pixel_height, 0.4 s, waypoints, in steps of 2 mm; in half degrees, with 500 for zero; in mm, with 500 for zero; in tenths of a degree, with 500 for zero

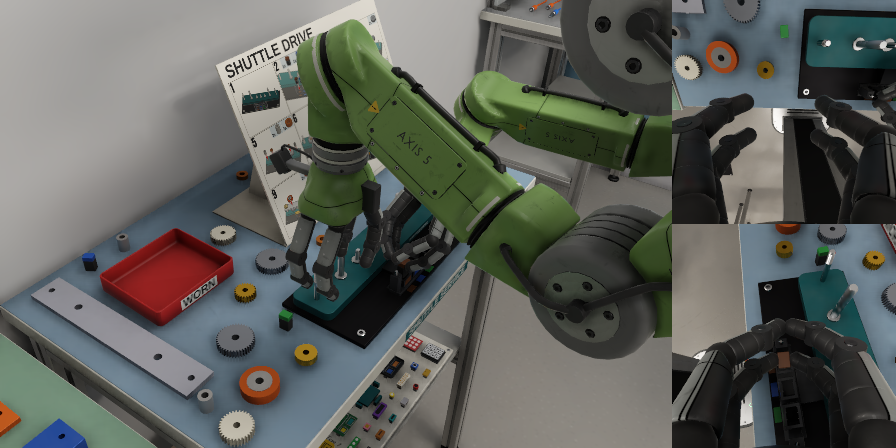R 104 584 715, -48 70 -53, -74 0 68, 0, tips 18 -5 146, 18 8 146, -18 12 146, -18 -12 146. L 10 501 591, 0 100 0, 57 0 82, 55, tips 18 35 147, 18 -35 146, -18 -35 146, -18 35 146. Base. Camera 1530, 1 59 80, 100 -2 0

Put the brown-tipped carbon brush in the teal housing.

R400259470t500502499i500497499m500494498r500506498 L336267514500500500501t500500500i500500500m500500500r500500500
